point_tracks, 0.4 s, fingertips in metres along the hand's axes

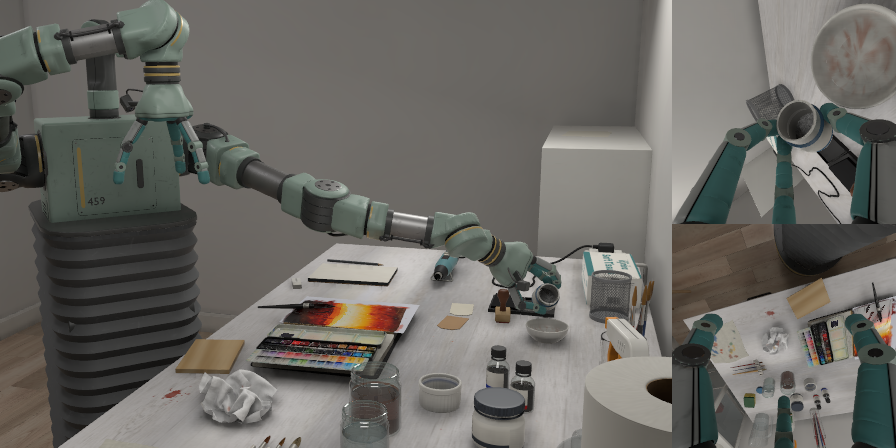R -286 -87 1273, 1 98 21, 89 -10 44, 142, tips 0 -82 147, 71 41 147, -71 41 147. L 443 126 1545, 83 44 35, -42 90 -13, 34, tips 0 53 147, 9 -4 147, -10 -6 147. Camera 552, -1 -98 -21
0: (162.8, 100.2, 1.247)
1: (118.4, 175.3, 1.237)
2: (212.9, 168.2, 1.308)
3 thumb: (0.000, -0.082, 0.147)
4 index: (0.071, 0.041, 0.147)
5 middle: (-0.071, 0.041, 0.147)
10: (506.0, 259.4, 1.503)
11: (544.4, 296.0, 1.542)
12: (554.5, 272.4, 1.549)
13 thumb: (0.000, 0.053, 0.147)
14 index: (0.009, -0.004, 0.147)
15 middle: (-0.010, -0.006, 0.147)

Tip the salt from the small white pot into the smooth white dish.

0: (162.9, 100.2, 1.247)
1: (118.6, 175.3, 1.237)
2: (213.1, 168.1, 1.308)
10: (508.1, 258.5, 1.499)
11: (547.7, 290.9, 1.541)
12: (556.6, 274.3, 1.540)
13 thumb: (0.000, 0.042, 0.146)
14 index: (0.009, -0.002, 0.147)
15 middle: (-0.009, 0.004, 0.144)
